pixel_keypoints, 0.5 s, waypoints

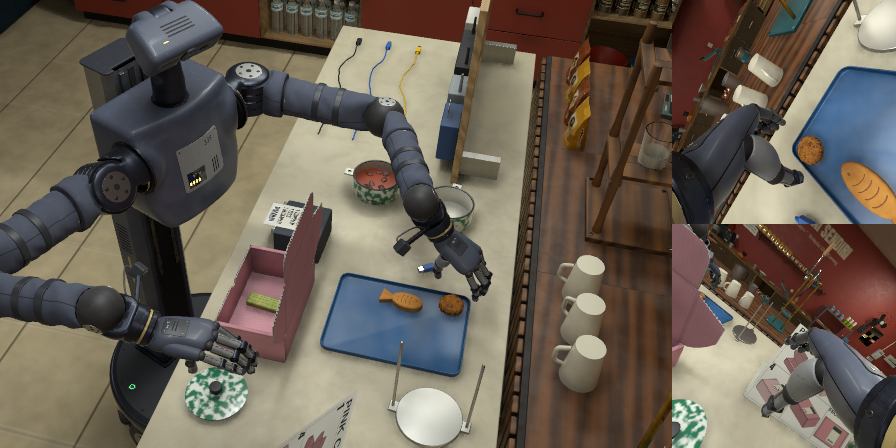R -193 232 1255, 40 69 61, 91 -23 -34, 96, tips 15 -12 123, 21 106 124, 4 106 125, -13 107 122, -28 104 102. L 262 131 1608, 8 62 78, -80 -43 41, 81, tips 15 1 124, 21 -95 126, 4 -94 126, -12 -95 121, -27 -93 108. Base. Camera 1280, 3 -72 -69

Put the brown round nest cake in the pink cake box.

R349639500 L616562521594596516632619525t500493500i500502500m500503500r500503500l499499500 B500500500
